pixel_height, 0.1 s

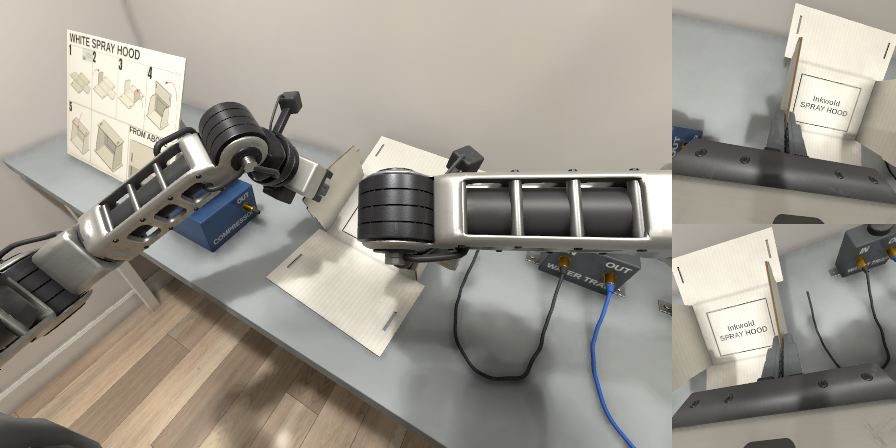R 133 327 303, 40 74 54, 80 0 -60, 3. L -28 326 422, 40 74 54, 80 0 -60, 3. Base. Head 18 45. Camera 450, 0 70 71, 100 0 0

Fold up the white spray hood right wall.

R418253112501500499502 L309198114501500499502 B500500500
